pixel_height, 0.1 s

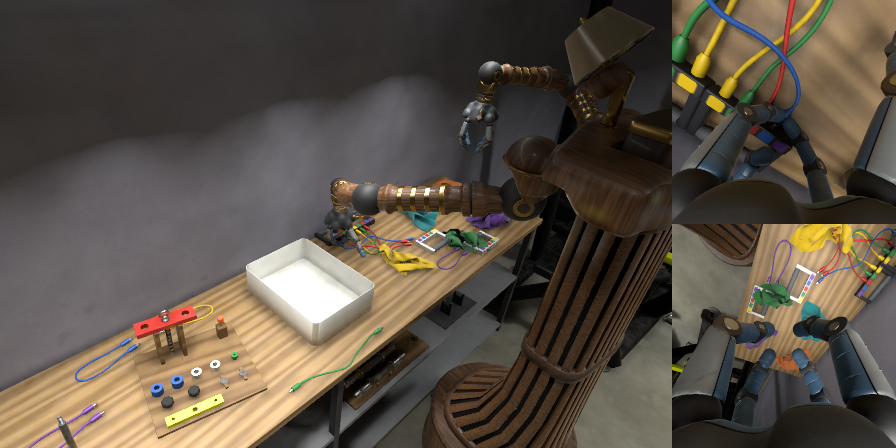R 582 683 1677, 0 100 0, -41 0 91, 44, tips 0 -32 178, 31 0 179, 0 31 178, -32 0 179. L 80 1147 1635, 7 100 6, 63 0 -77, 163, tips 0 148 155, 12 0 176, 0 -34 132, -11 1 175. Base. Camera 1170, 3 54 84, 100 -5 0

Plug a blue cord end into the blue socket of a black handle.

R472145486500500500501t500500500i500500500m500500500r500500500 L340241022501499501499t500500500i496499498m500500500r503500499 B500500500
